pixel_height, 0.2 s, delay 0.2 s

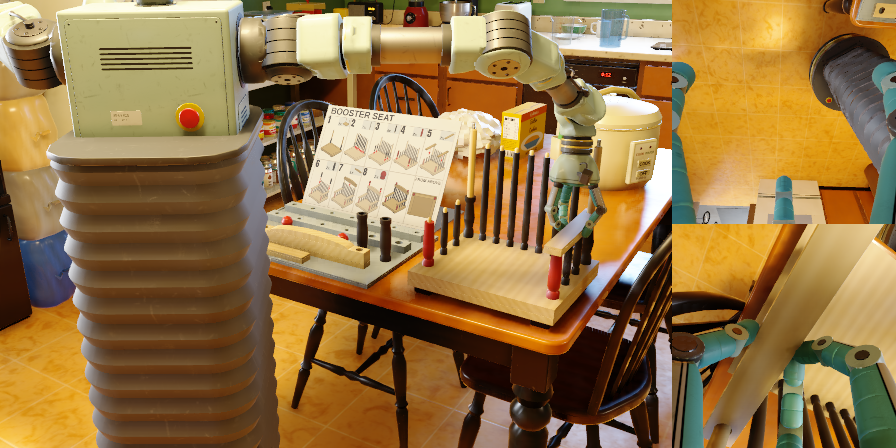R 457 546 1354, -4 98 -18, -82 7 57, 24, tips 0 -30 147, 5 14 140, -6 14 140. L -551 248 1762, 0 100 0, 100 0 -2, 142, tips 0 82 147, 71 -41 147, -71 -41 147. Base. Camera 712, -1 36 93, 100 2 0

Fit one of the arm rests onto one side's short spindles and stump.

R569225171500500500506t500497500i503501500m498502500 L106055464 B500500500
